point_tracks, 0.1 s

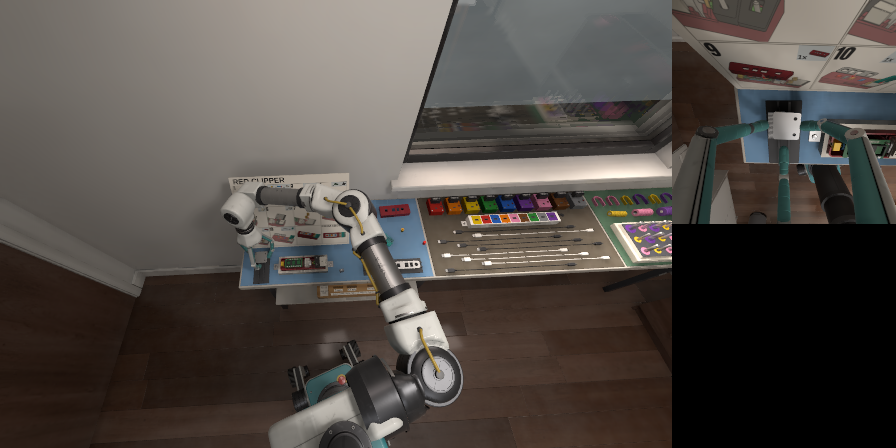R -289 137 1038, 1 61 79, 90 33 -27, 46, tips 0 -32 199, 27 18 200, -21 12 198. Base. Head -22 60. Camera 1005, 0 -49 -87
0: (251.2, 241.3, 0.943)
1: (252.2, 255.7, 1.047)
2: (266.4, 262.1, 1.029)
3: (0.000, -0.032, 0.199)
4: (0.027, 0.018, 0.200)
5: (-0.021, 0.012, 0.198)
base: (0.000, 0.000, 0.000)
head: (-0.392, 1.049)

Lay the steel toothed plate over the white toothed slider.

0: (250.8, 240.5, 0.940)
1: (253.1, 255.6, 1.043)
2: (264.8, 260.9, 1.028)
3: (0.000, -0.029, 0.198)
4: (0.026, 0.013, 0.199)
5: (-0.023, 0.014, 0.199)
